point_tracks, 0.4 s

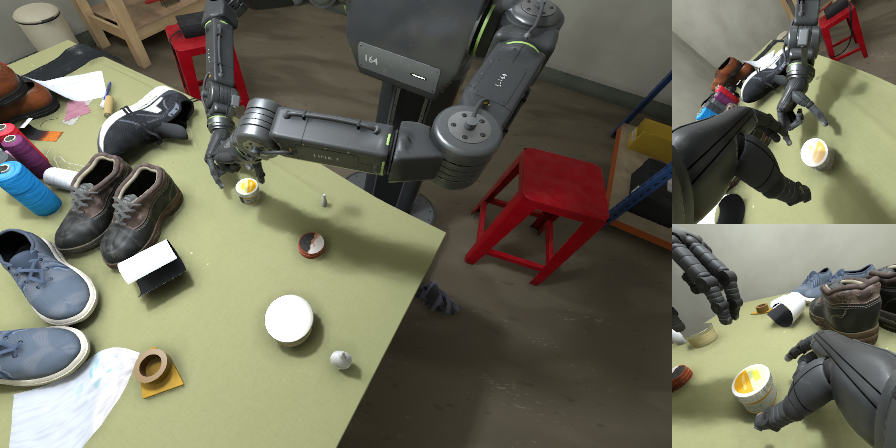R -247 -119 766, 58 79 18, -67 59 -44, 49, tips 13 -3 105, 13 82 105, 5 37 63, -8 34 55, -18 32 50. L -188 -113 662, -2 50 87, 84 48 -26, 65, tips 12 -1 105, 20 -78 106, 6 -78 105, -8 -33 55, -18 -33 50. Camera 624, 4 -56 -83
0: (201.6, 132.6, 0.743)
1: (245.2, 167.0, 0.781)
2: (222.0, 181.9, 0.750)
3: (0.013, -0.003, 0.105)
4: (0.013, 0.082, 0.105)
5: (0.005, 0.037, 0.063)
6: (-0.008, 0.034, 0.055)
7: (-0.018, 0.032, 0.050)
10: (230.2, 126.1, 0.558)
11: (261.4, 178.5, 0.651)
12: (230.7, 161.2, 0.673)
13: (0.012, -0.001, 0.105)
14: (0.020, -0.078, 0.106)
15: (0.006, -0.078, 0.105)
16: (-0.008, -0.033, 0.055)
17: (-0.018, -0.033, 0.050)

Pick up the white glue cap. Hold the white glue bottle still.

0: (201.6, 126.1, 0.714)
1: (248.1, 160.2, 0.767)
2: (227.0, 176.6, 0.732)
3: (0.012, -0.003, 0.104)
7: (-0.017, 0.033, 0.050)
10: (241.6, 137.8, 0.504)
11: (275.1, 183.7, 0.610)
12: (236.1, 169.3, 0.618)
15: (0.006, -0.079, 0.105)
17: (-0.017, -0.032, 0.050)
